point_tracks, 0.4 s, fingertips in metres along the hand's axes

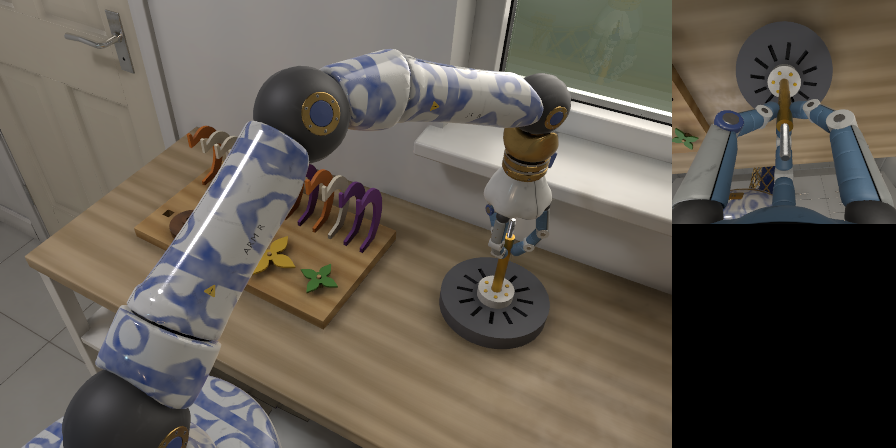R 258 34 940, 2 73 68, 36 63 -69, 9, tips 0 -14 148, 14 8 146, -8 4 146. Base. Camera 816, -2 -73 -68
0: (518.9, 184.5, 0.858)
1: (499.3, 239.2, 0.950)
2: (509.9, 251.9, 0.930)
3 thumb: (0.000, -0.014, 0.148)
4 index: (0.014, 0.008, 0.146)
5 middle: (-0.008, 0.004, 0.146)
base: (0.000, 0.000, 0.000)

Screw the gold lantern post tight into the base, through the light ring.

0: (519.4, 184.8, 0.857)
1: (507.1, 241.2, 0.946)
2: (503.5, 249.7, 0.933)
3 thumb: (0.000, 0.002, 0.139)
4 index: (0.002, -0.005, 0.138)
5 middle: (0.005, -0.005, 0.138)
